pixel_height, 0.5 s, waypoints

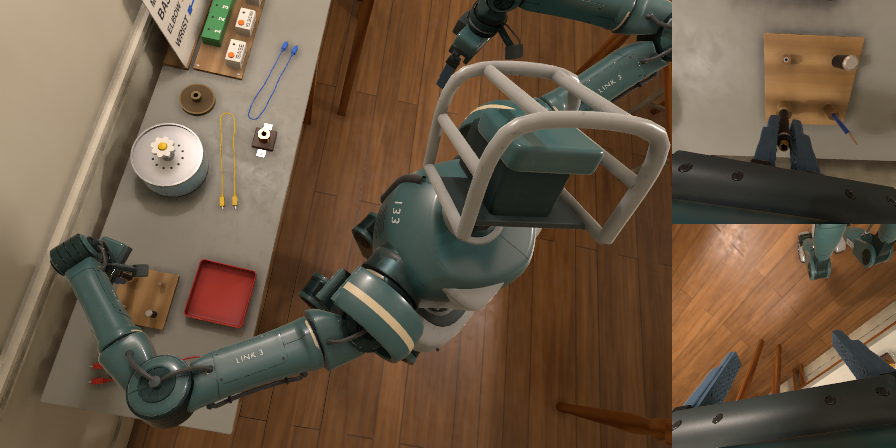R 357 727 594, 0 100 0, -65 0 -76, 110. L -366 945 149, 0 100 1, -36 1 -93, 15. Base. Camera 1026, 11 95 29, 99 -12 0

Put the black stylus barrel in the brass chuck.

R457065300 L107262179500500500486 B500500500
